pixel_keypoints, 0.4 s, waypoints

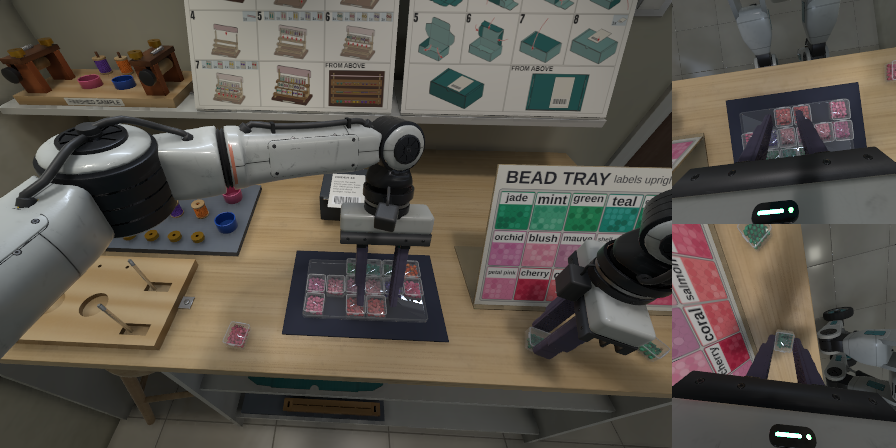R 332 181 455, 0 69 73, -41 66 -63, 34. L 69 124 488, -1 88 48, -100 -3 3, 44. Base. Camera 481, 0 -69 -72

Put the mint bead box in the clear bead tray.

R756609493706645491708687496 L545515490522605492556606494 B500500500
